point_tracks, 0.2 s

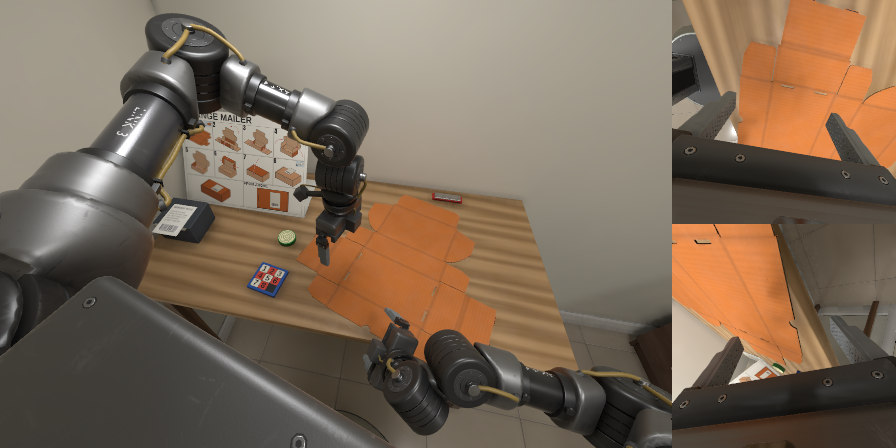R 97 251 623, -10 -3 99, -42 91 -2, 106. L 7 43 654, 0 65 76, 53 -64 55, 110. Base. Head 27 49. Camera 686, 0 -65 -76
0: (395.4, 363.8, 0.504)
1: (389.9, 309.5, 0.624)
2: (366.5, 360.9, 0.622)
10: (338.6, 205.5, 0.563)
11: (351.8, 223.3, 0.690)
12: (322.8, 261.0, 0.618)
base: (0.000, 0.000, 0.000)
head: (0.469, 0.861)

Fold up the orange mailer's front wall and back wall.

0: (395.1, 367.1, 0.525)
1: (389.5, 314.4, 0.646)
2: (367.3, 364.5, 0.643)
10: (337.9, 205.6, 0.562)
11: (351.4, 223.4, 0.689)
12: (322.2, 261.2, 0.618)
